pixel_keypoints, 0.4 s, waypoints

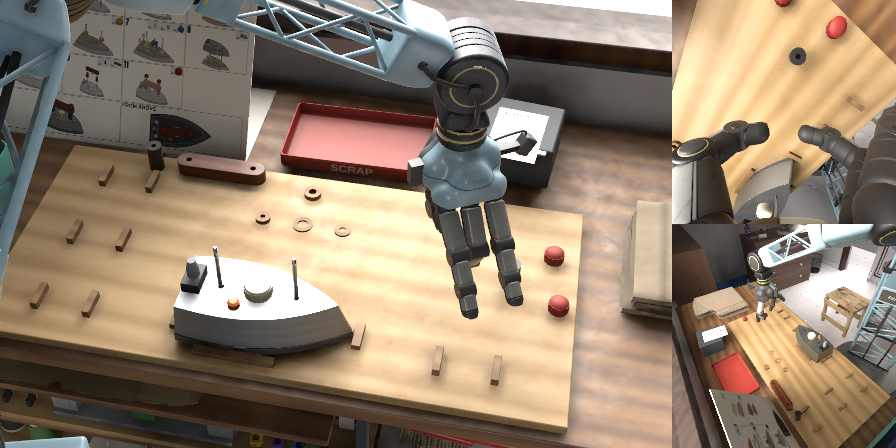R 151 23 1351, 2 72 69, 31 65 -69, 33, tips 0 -30 158, 30 122 159, 0 27 160, -30 124 157. Base. Camera 1088, -2 -71 -71

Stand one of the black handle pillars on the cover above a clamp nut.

R685450526666527526685570524t500500500i500503498m500499500r500500501 B500500500
